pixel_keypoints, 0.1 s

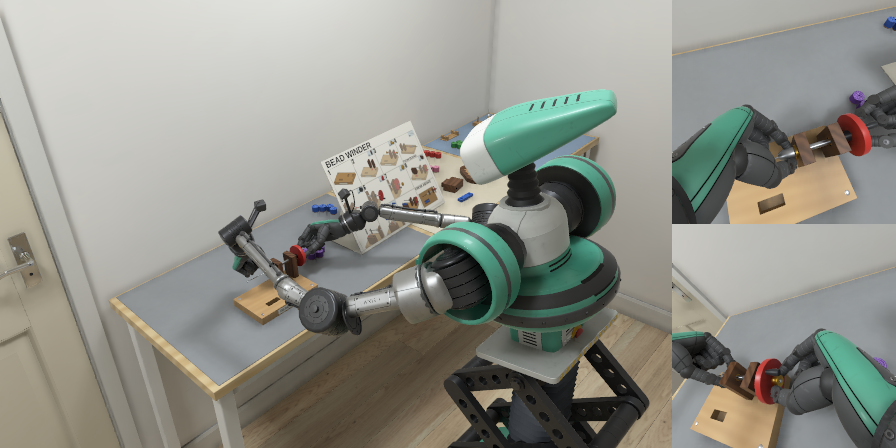R -94 78 1681, -57 75 -32, -68 -22 70, 6, tips 14 32 125, 16 61 125, 7 44 74, -10 40 65, -22 39 59. L -180 124 1612, 61 61 50, 63 0 -77, 1, tips 16 -36 124, 19 -60 125, 7 -44 63, -10 -42 56, -22 -41 51. Base. Camera 1773, -6 -87 -50

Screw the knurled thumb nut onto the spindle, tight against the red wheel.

R490492500468541501464539498t502516494i502486495m500500498r500500498l501501497 L402528500435566502432567498t501477491i500522491m500499499r500498499l500499499 B500500500
